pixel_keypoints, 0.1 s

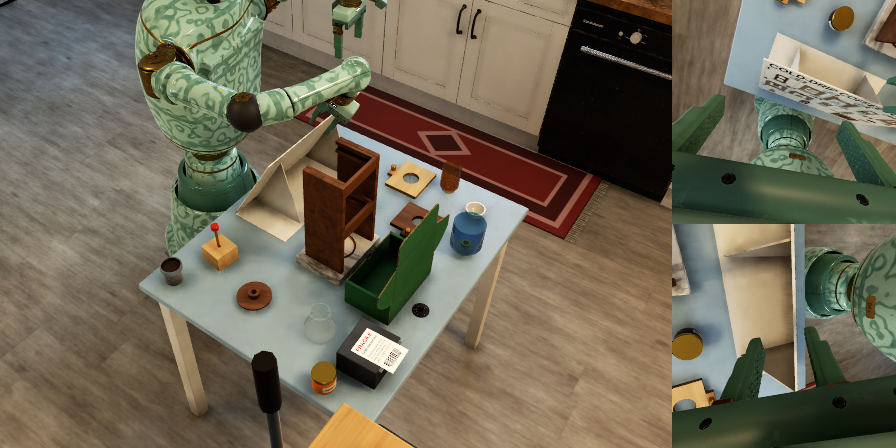R -41 -268 1793, -42 49 77, -81 -58 -7, 40. L 35 -496 1819, -1 70 72, -46 64 -62, 110. Base. Camera 1402, 1 -70 -72

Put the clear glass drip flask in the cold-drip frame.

R507309507496358508480335510 B500500500
